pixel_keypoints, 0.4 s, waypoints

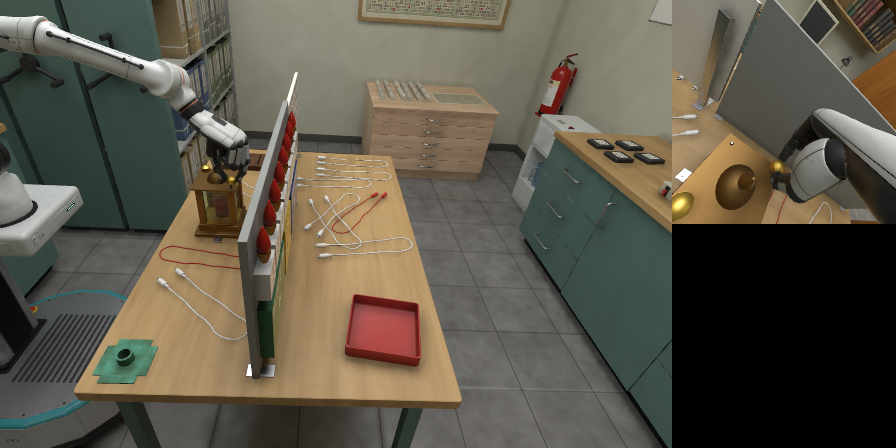R -304 -138 1119, -6 87 49, 100 5 4, 9, tips 22 46 176, 22 88 178, 10 63 89, -14 60 80, -31 60 72. Base. Camera 753, 6 -82 -57

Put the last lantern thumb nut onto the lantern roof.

R392367500391428500398429500t501511497i501489497m500500501r500500500l501500500 B500500500
